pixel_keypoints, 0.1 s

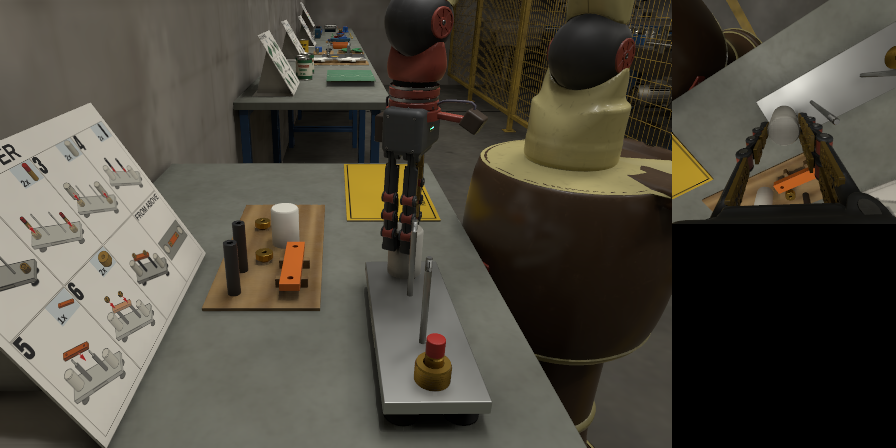R 100 9 722, 0 91 41, -44 37 -82, 47. Camera 410, 0 -91 -41

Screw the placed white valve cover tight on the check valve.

R573387498583501482552515518
